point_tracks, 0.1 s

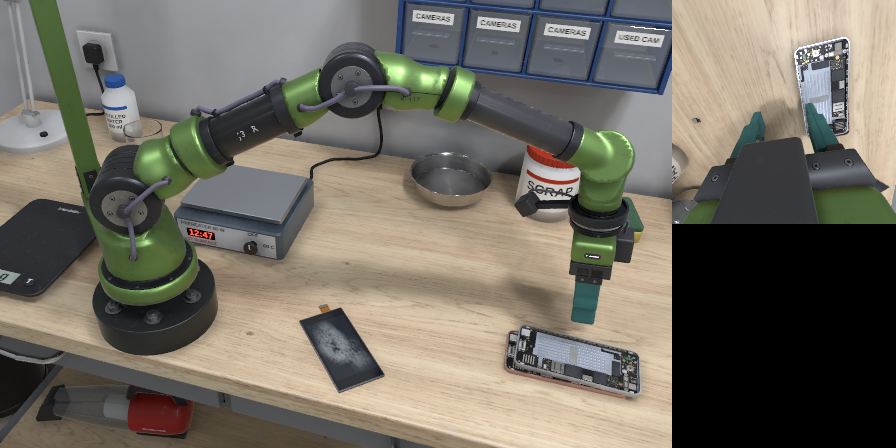R 341 101 856, 11 82 56, -36 56 -75, 60. Camera 656, 1 -80 -60
0: (594.7, 224.7, 0.789)
1: (585.7, 278.3, 0.886)
2: (582.1, 315.9, 0.827)

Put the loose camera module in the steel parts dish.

0: (581.7, 199.8, 0.840)
1: (584.7, 255.3, 0.929)
2: (580.5, 286.3, 0.875)
